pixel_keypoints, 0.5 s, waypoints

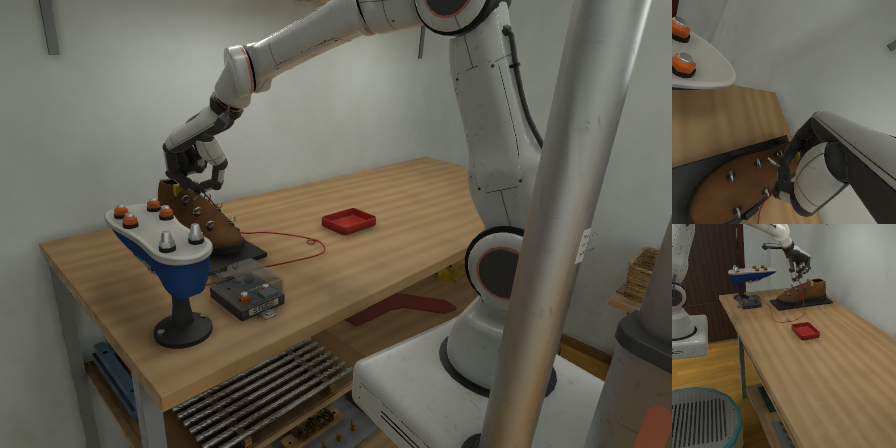R -290 -71 988, 3 81 58, -99 -8 15, 0, tips 24 58 155, 26 75 158, 9 63 92, -14 60 82, -30 58 75. Base. Camera 445, 4 -93 -37

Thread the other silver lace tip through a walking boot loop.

R355389468370456490360458483t501506498i500496498m500500500r500500500l501500500
